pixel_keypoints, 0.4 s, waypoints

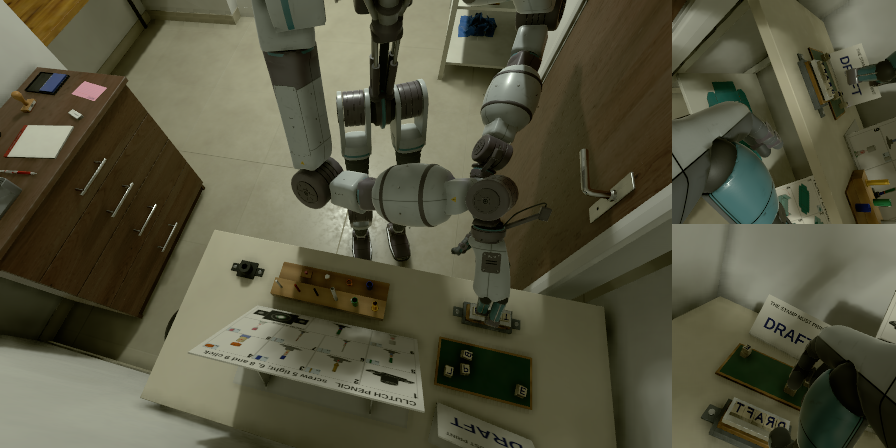R 346 174 770, 23 60 77, -28 80 -54, 31, tips 24 23 135, 24 94 137, 9 54 93. L 309 10 950, -86 50 0, -50 -86 -4, 119, tips 21 14 152, 30 -130 154, 6 -130 154. Base. Camera 890, -10 -45 -89

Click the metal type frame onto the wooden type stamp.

R638535497643574478641602472t500500500i500501500m500499500 L646472500t500500500i500500500m500500500 B500500500
